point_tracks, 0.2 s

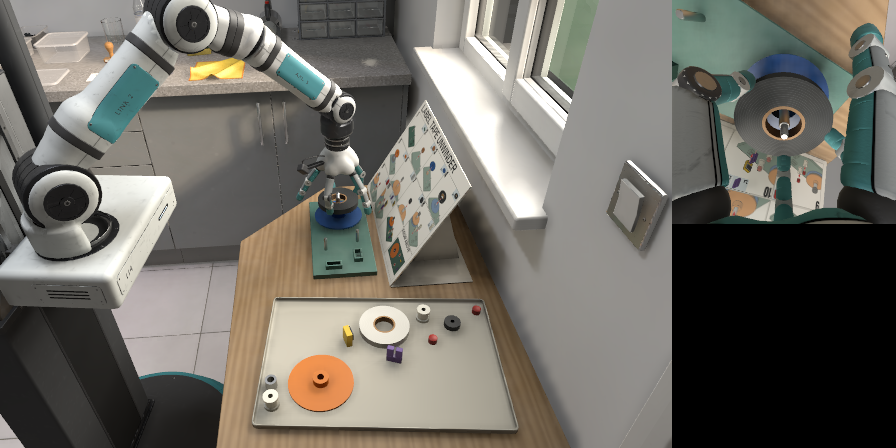R 5 -68 1307, 2 80 60, 35 -57 74, 96, tips 0 -57 146, 94 -30 144, 33 45 147, -33 45 147, -89 -29 145. Base. Camera 820, -2 -80 -60
0: (336.3, 155.4, 1.235)
1: (328.9, 208.8, 1.264)
2: (344.6, 184.7, 1.351)
3: (0.000, -0.057, 0.146)
4: (0.094, -0.030, 0.144)
5: (0.033, 0.045, 0.147)
6: (-0.033, 0.045, 0.147)
7: (-0.089, -0.029, 0.145)
base: (0.000, 0.000, 0.000)

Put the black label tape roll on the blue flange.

0: (336.5, 160.7, 1.243)
1: (330.2, 211.9, 1.278)
2: (343.9, 190.7, 1.353)
3: (0.000, -0.036, 0.142)
4: (0.093, -0.030, 0.144)
5: (0.019, 0.029, 0.143)
6: (-0.019, 0.029, 0.143)
